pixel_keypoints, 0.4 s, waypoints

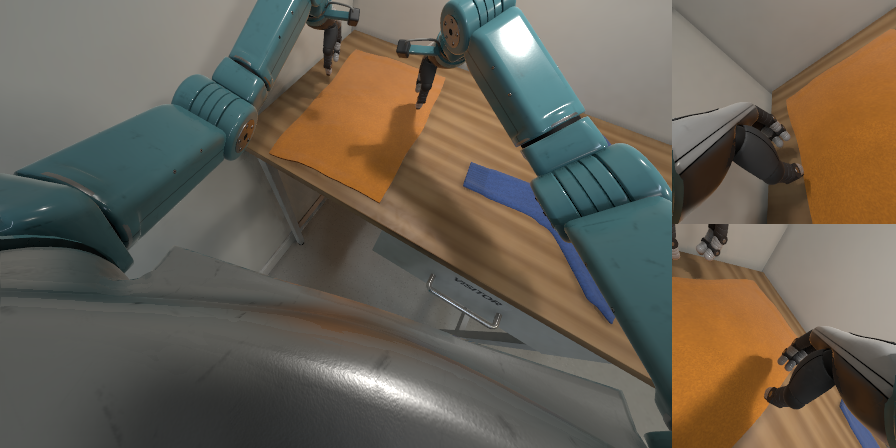R 199 -304 527, 0 40 92, 22 -89 39, 40, tips 16 19 124, 21 74 125, 4 74 125. L -12 -416 576, 0 40 91, -22 89 -39, 40, tips 15 -19 125, 21 -74 125, 4 -74 126. Base. Camera 1286, 0 -41 -91

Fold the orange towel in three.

R605218506582318507584296502t500500501i500500500m500500501 L494168505493268507497250501t500500500i500500500m500500500 B572479501
